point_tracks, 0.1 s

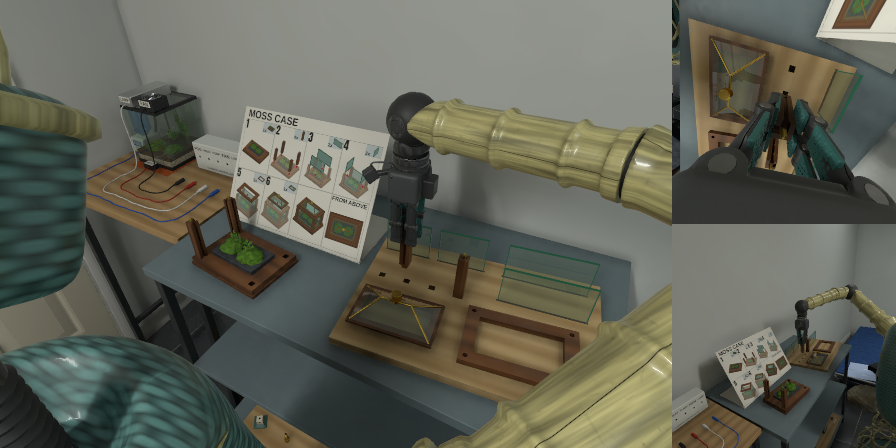R 138 14 834, 5 81 59, 46 -54 70, 19. Camera 660, -5 -81 -59
0: (408.5, 177.0, 0.763)
1: (402.1, 236.0, 0.820)
2: (408.9, 224.9, 0.847)

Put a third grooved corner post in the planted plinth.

0: (373.2, 168.7, 0.777)
1: (371.0, 224.6, 0.840)
2: (375.3, 219.2, 0.854)
